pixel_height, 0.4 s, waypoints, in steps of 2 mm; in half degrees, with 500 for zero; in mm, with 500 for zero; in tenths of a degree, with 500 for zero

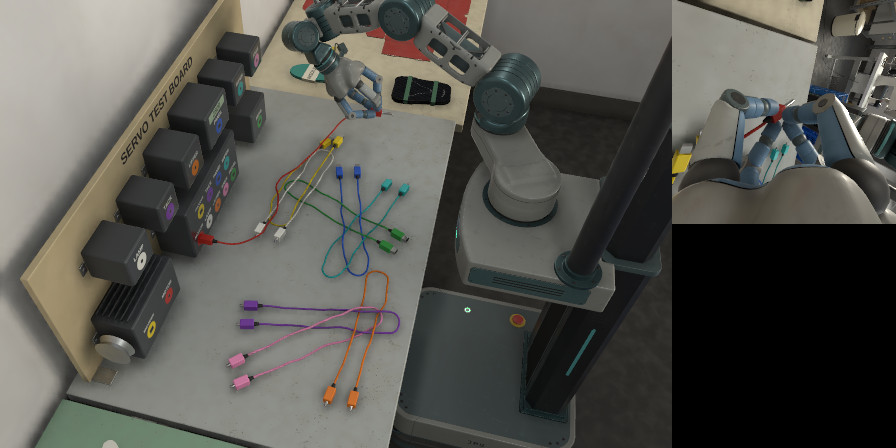R 108 1019 1251, 69 72 -7, 43 -49 -76, 14, tips 0 -22 154, 10 0 149, 0 10 149, -18 0 153. Base. Camera 1932, 1 76 65, 100 -1 0

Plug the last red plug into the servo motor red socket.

R365103485502536505486t500516491i488500492m500488492r520497488 B500500500
